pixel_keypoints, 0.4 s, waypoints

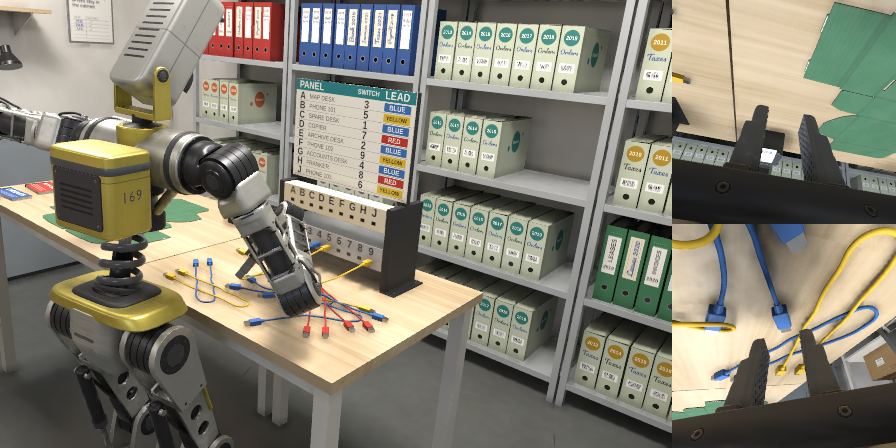R -245 125 1531, -61 71 35, -22 28 -94, 29. L -575 -99 1736, 27 73 63, -76 -24 60, 29. Base. Camera 647, 7 -95 -30

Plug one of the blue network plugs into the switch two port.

R426540509403581509397591509 L289402500 B500500500
